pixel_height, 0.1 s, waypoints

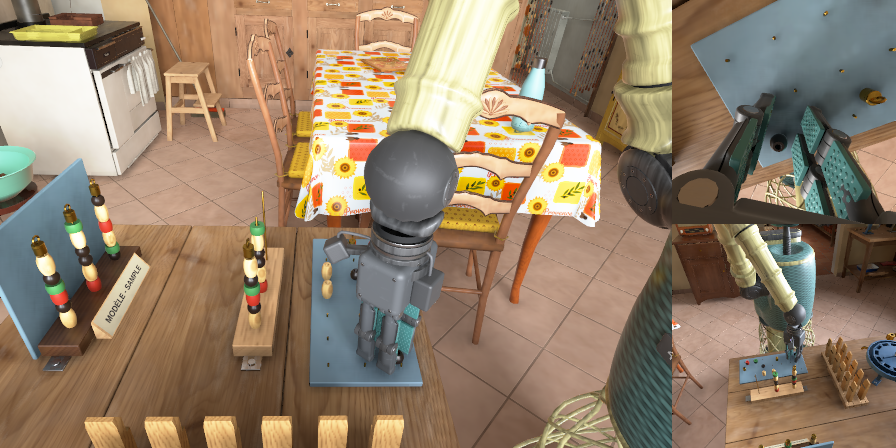R 77 407 364, 0 100 1, 62 -1 79, 29. Camera 427, 2 54 84, 100 -4 0

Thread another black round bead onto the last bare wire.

R385341021500500500484
